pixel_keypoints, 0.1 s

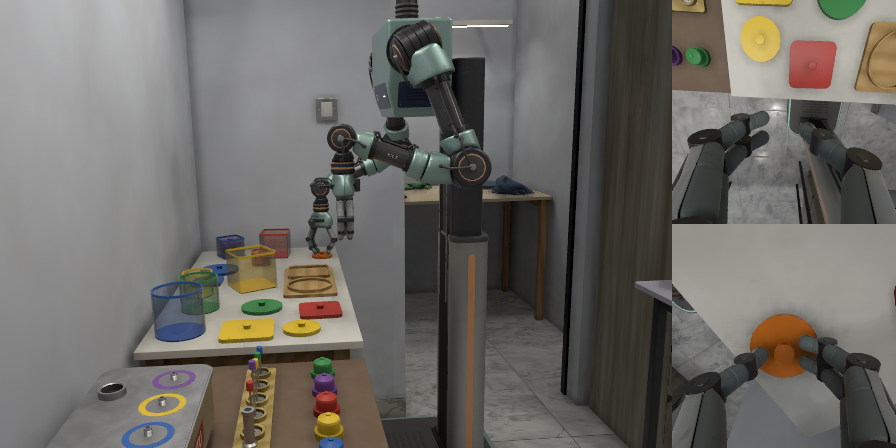R -52 97 2158, 2 98 18, -91 -6 42, 31, tips 0 -25 145, 12 23 146, -12 23 146. L 22 19 1456, 3 98 19, -7 -18 98, 31, tips 0 24 146, 12 -23 147, -12 -23 147. Base. Camera 1323, -3 -98 -19

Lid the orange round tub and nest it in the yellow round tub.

R484491500490539501481537499t500503500i500496500m500497500 L506439500507506503508513498t500501501i500500500m500500500 B500500500
